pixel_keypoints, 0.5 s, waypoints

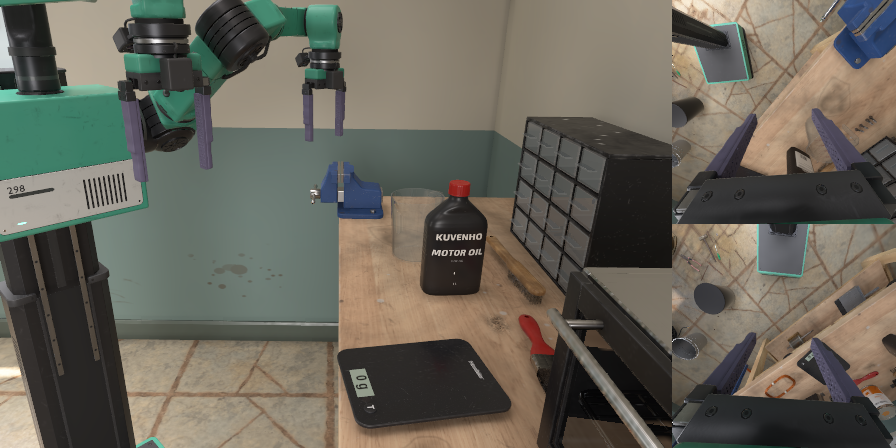R -210 -76 654, -1 93 36, 71 -25 66, 80. L -26 -202 1116, -1 93 36, 71 -24 66, 80. Camera 491, 1 -93 -36

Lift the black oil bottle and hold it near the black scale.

R330280506 L488286503503365503471374503
